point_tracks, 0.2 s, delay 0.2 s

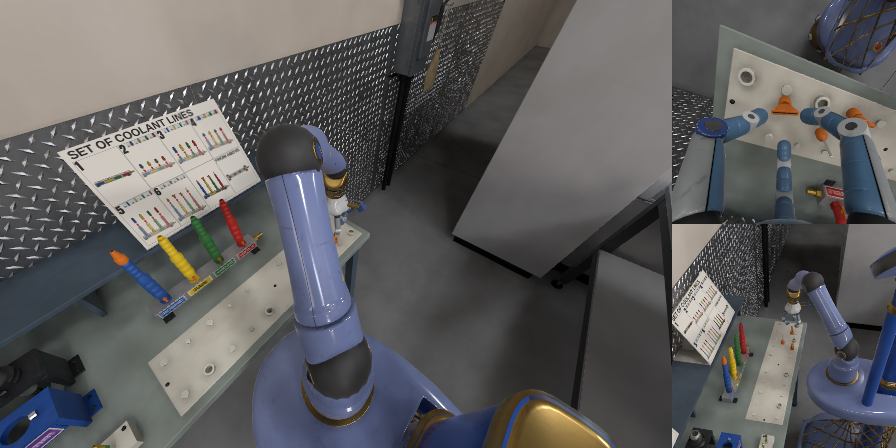R -4 7 864, 0 68 74, -76 48 -44, 43, tips 0 -30 147, 26 15 147, -25 15 146. Base. Camera 730, 0 -67 -74
0: (333.9, 199.3, 0.775)
1: (340.7, 220.7, 0.877)
2: (327.0, 229.3, 0.850)
3: (0.000, -0.030, 0.147)
4: (0.026, 0.015, 0.147)
5: (-0.025, 0.015, 0.146)
base: (0.000, 0.000, 0.000)

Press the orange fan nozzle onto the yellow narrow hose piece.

0: (333.1, 207.4, 0.801)
1: (339.9, 227.2, 0.904)
2: (326.5, 235.8, 0.876)
3: (0.000, -0.029, 0.147)
4: (0.025, 0.014, 0.147)
